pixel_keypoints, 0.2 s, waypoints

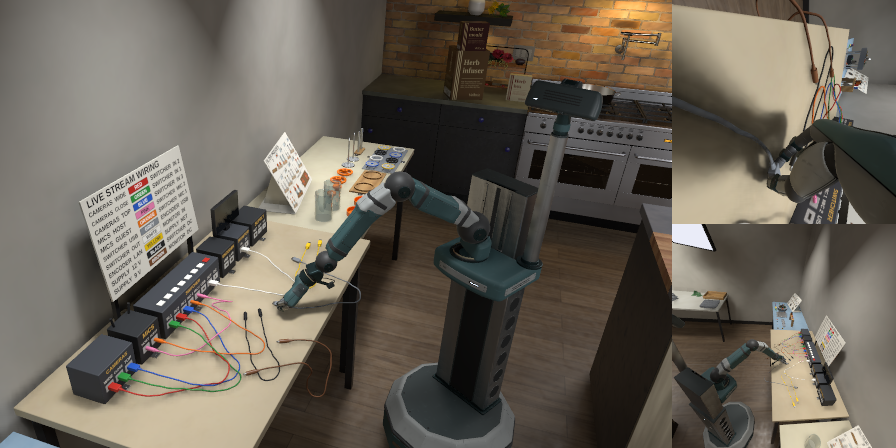R -197 282 1931, -61 35 71, -42 61 -67, 4, tips 16 33 124, 20 59 125, 7 45 62. Base. Camera 2043, 3 -88 -48

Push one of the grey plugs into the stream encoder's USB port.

R463604500447612502441622499t501497499i501504500m500500500 B500500500
